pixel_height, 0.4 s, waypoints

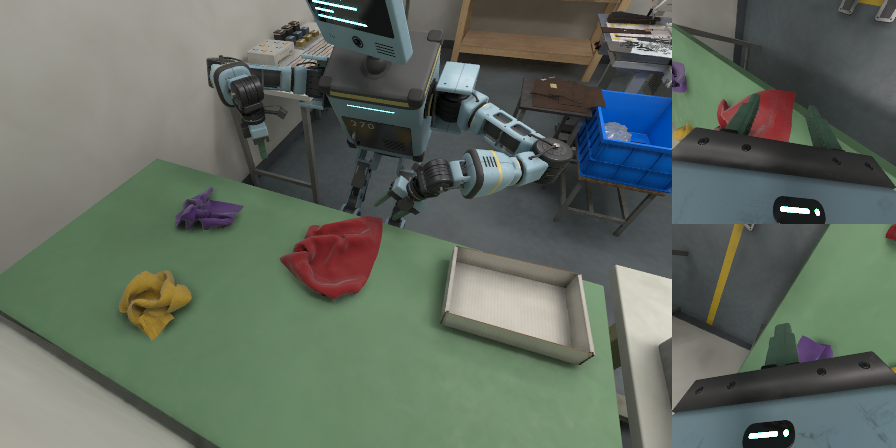R -265 588 862, 0 100 1, 36 1 -93, 0. L 125 706 706, -55 80 24, 76 60 -24, 64. Base. Camera 751, -4 73 68, 100 5 0

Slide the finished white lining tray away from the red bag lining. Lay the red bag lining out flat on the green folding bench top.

R263153163500500500501 L388209042498508510500
